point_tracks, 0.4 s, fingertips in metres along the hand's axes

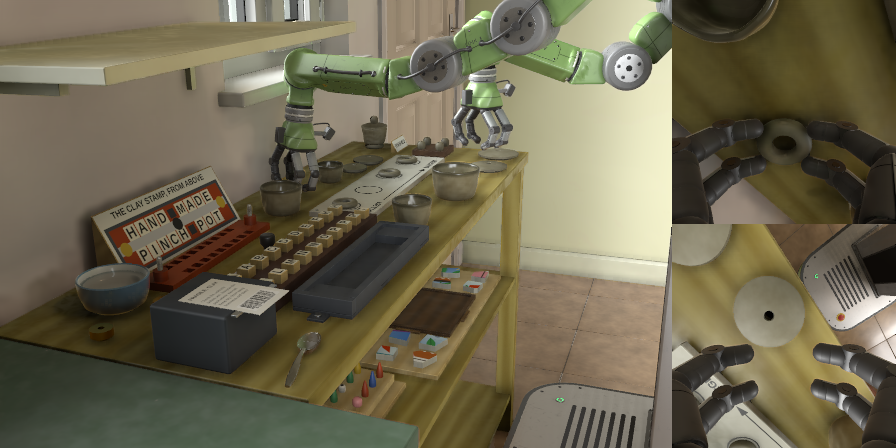R 327 -173 1764, 3 95 31, 52 25 -82, 48, tips 19 -32 131, 18 32 131, -18 32 131, -18 -32 131. L -95 -74 1676, -11 95 28, 51 29 -81, 36, tips 18 26 131, 18 -25 131, -18 -24 131, -18 24 131. Base. Camera 453, -3 -95 -31
0: (481.1, 93.3, 1.727)
1: (469.7, 144.0, 1.792)
2: (490.0, 149.1, 1.736)
3 thumb: (0.019, -0.032, 0.131)
4 index: (0.018, 0.032, 0.131)
5 middle: (-0.018, 0.032, 0.131)
6 ring: (-0.018, -0.032, 0.131)
10: (296.2, 133.3, 1.643)
11: (297.0, 191.8, 1.653)
12: (285.0, 185.2, 1.698)
13 thumb: (0.018, 0.026, 0.131)
14 index: (0.018, -0.025, 0.131)
15 middle: (-0.018, -0.024, 0.131)
16 ring: (-0.018, 0.024, 0.131)
base: (0.000, 0.000, 0.000)

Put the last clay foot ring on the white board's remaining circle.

0: (481.2, 93.3, 1.726)
1: (469.7, 143.9, 1.792)
2: (490.1, 149.1, 1.736)
4 index: (0.018, 0.033, 0.131)
6 ring: (-0.018, -0.032, 0.130)
10: (325.3, 122.8, 1.622)
11: (323.9, 181.1, 1.639)
12: (314.9, 176.6, 1.671)
13 thumb: (0.018, 0.023, 0.129)
14 index: (0.018, -0.017, 0.127)
15 middle: (-0.018, -0.016, 0.128)
16 ring: (-0.018, 0.015, 0.127)
